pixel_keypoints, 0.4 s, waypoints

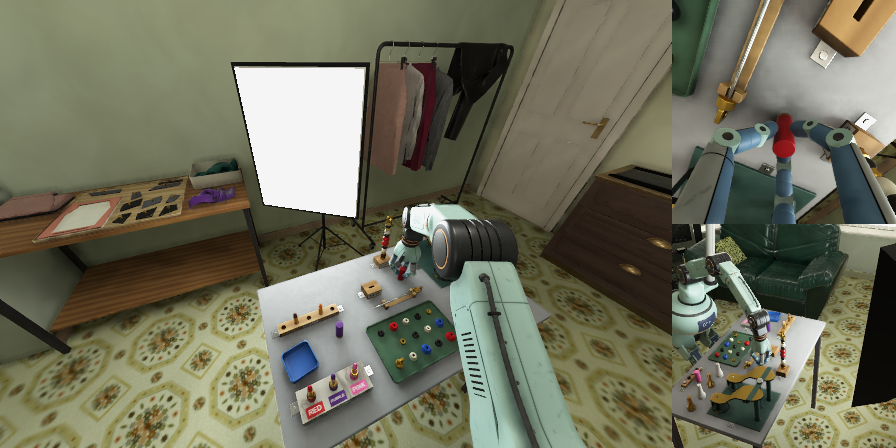R 257 185 868, 0 81 59, -41 -54 74, 17, tips 0 -16 146, 14 8 146, -15 9 146. Base. Camera 709, 0 -81 -59

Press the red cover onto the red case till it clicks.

R568529429564570441560564429t500508497i490494495m511494495 B500500500
